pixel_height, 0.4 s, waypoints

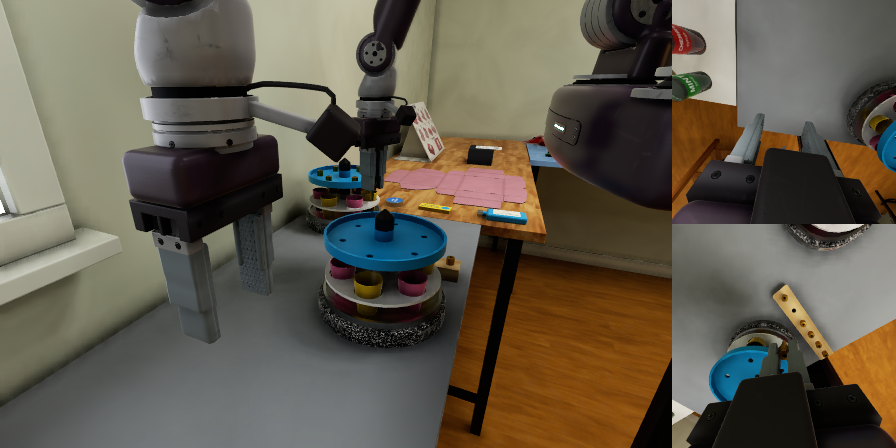R 70 180 653, 0 100 0, 77 0 64, 14. L -85 158 232, 0 100 0, 43 0 90, 55. Base. Camera 370, 0 38 93, 100 1 0

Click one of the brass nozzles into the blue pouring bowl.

R359193189500481499486 L229298211
